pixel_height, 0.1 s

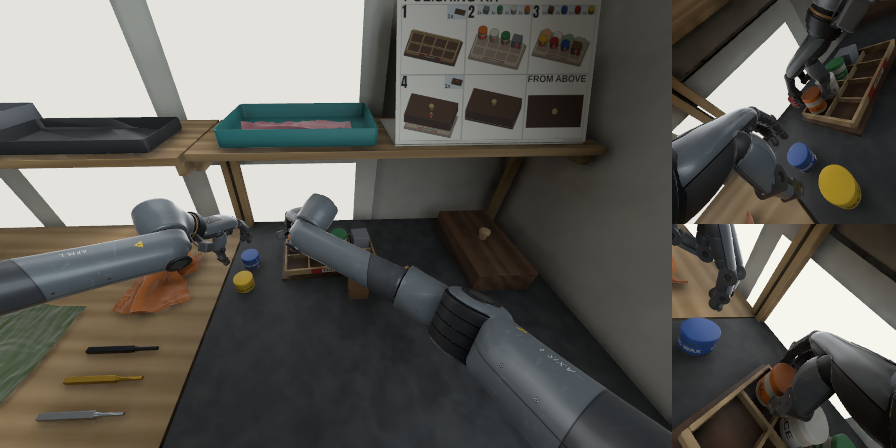R -119 502 575, -9 98 16, -44 -18 88, 42, tips 16 16 123, 26 75 125, 6 74 125, -14 43 56. L -265 466 488, 5 99 13, -38 14 -92, 64, tips 16 -6 124, 27 -87 125, 6 -87 125, -13 -40 67. Base. Head 3 38. Camera 565, 0 62 79, 100 0 0

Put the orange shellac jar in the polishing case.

R296238058500500500485t502514498i499493499m500493498r500500500 L235248100500500500501t500500500i501500500m500500500r500500499 B500500500
